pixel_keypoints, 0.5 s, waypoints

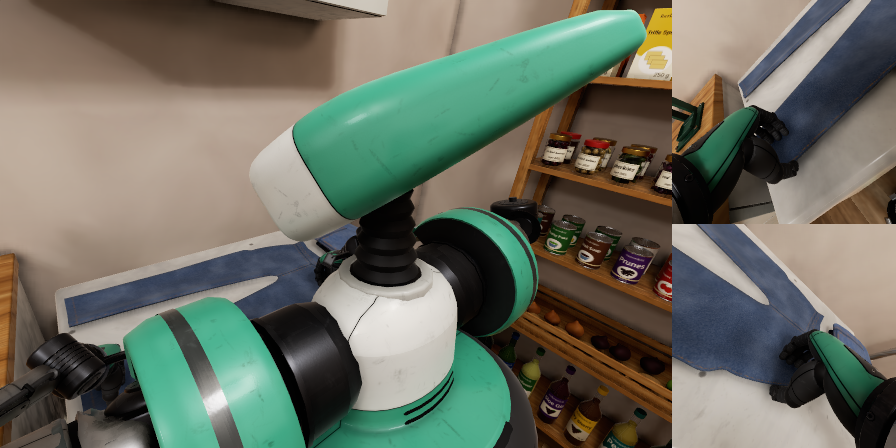R -20 173 909, -9 88 46, -64 -41 65, 44, tips 15 17 124, 21 76 125, 4 76 126, -12 77 122, -28 79 109. L -389 300 586, -9 89 46, 49 44 -76, 43, tips 15 -18 124, 21 -76 125, 4 -76 125, -12 -77 122, -27 -79 109. Base. Camera 1420, 8 -90 -44

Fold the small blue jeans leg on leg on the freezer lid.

R495539503498603506486586500t500505500i500496500m500496499r500495500l500495500 L266679503281772506281732499t500496500i500505500m500504500r500505500l500504500 B500500500
